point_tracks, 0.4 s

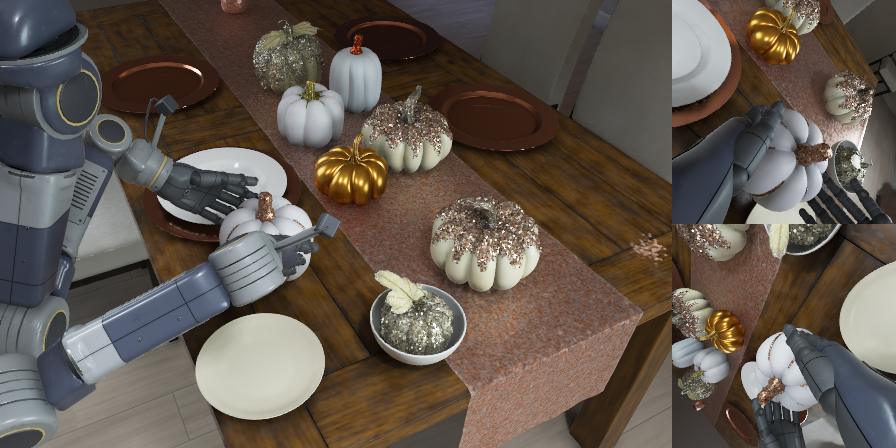R -102 -12 914, -26 -63 74, 34 65 68, 29, tips 56 104 74, 26 142 99, 4 154 101, -17 146 96, -40 122 87. L -152 -9 978, 73 64 -24, -35 5 -93, 30, tips 56 -104 75, 27 -143 97, 4 -154 102, -18 -146 96, -40 -123 85. Camera 794, 1 -76 -64
0: (282.7, 269.8, 0.826)
1: (260.4, 204.0, 0.898)
2: (273.9, 225.7, 0.931)
3: (0.056, 0.104, 0.074)
4: (0.026, 0.142, 0.099)
5: (0.004, 0.154, 0.101)
6: (-0.017, 0.146, 0.096)
7: (-0.040, 0.122, 0.087)
10: (190.2, 171.1, 1.007)
11: (232.7, 218.0, 0.955)
12: (248.2, 216.7, 1.002)
13: (0.056, -0.104, 0.075)
14: (0.027, -0.143, 0.097)
15: (0.004, -0.154, 0.102)
16: (-0.018, -0.146, 0.096)
17: (-0.040, -0.123, 0.085)

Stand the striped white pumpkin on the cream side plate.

0: (247.5, 307.1, 0.777)
1: (245.7, 230.4, 0.850)
2: (260.2, 253.0, 0.881)
3: (0.057, 0.104, 0.075)
4: (0.026, 0.143, 0.097)
5: (0.005, 0.153, 0.101)
6: (-0.018, 0.135, 0.107)
7: (-0.040, 0.123, 0.084)
10: (197.8, 186.9, 0.978)
11: (225.1, 242.0, 0.911)
12: (246.5, 242.2, 0.953)
13: (0.055, -0.104, 0.075)
15: (0.004, -0.152, 0.104)
16: (-0.017, -0.137, 0.106)
